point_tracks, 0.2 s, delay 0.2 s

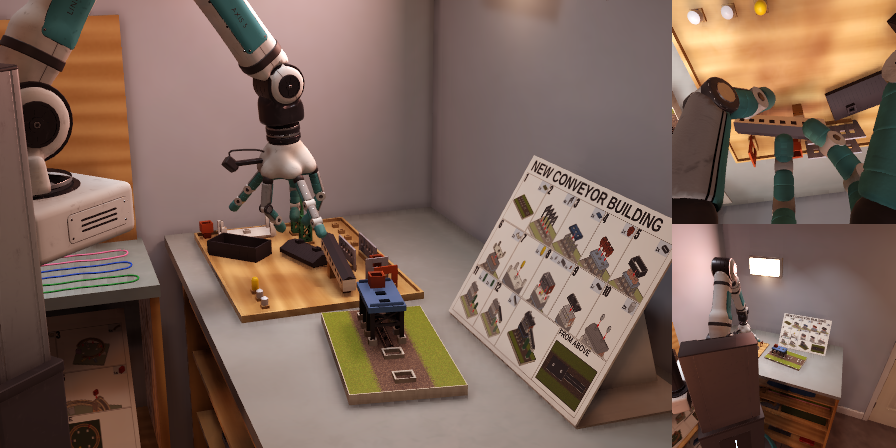R -80 -8 1778, 7 93 37, 69 -32 65, 34, tips 0 -26 147, 112 -37 130, 15 21 147, -15 20 147, -113 -37 129. Base. Camera 661, -2 -95 -30
0: (284.5, 155.1, 1.734)
1: (279.5, 223.5, 1.761)
2: (301.3, 214.0, 1.796)
3: (0.000, -0.026, 0.147)
4: (0.112, -0.037, 0.130)
5: (0.015, 0.021, 0.147)
6: (-0.015, 0.020, 0.147)
7: (-0.113, -0.037, 0.129)
base: (0.000, 0.000, 0.000)

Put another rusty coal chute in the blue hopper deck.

0: (250.6, 148.3, 1.823)
1: (252.3, 213.9, 1.848)
2: (262.7, 202.4, 1.895)
4: (0.112, -0.037, 0.129)
5: (0.015, 0.021, 0.146)
6: (-0.015, 0.020, 0.146)
